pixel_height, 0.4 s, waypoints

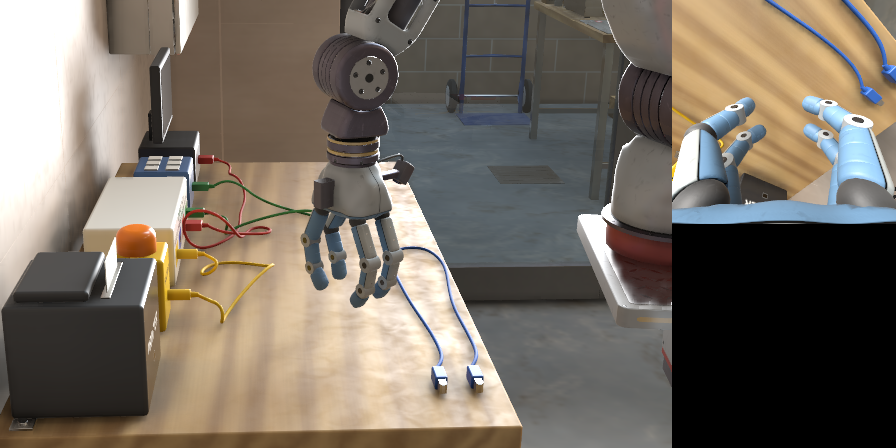R 24 458 1124, 0 100 1, 66 1 -75, 52, tips 18 -40 147, 18 29 147, -18 32 147, -18 -31 147. Base. Camera 536, 0 32 95, 100 -1 0

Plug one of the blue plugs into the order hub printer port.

R379288079500470500485t500508499i500495499m500491499r500505500 B500500500
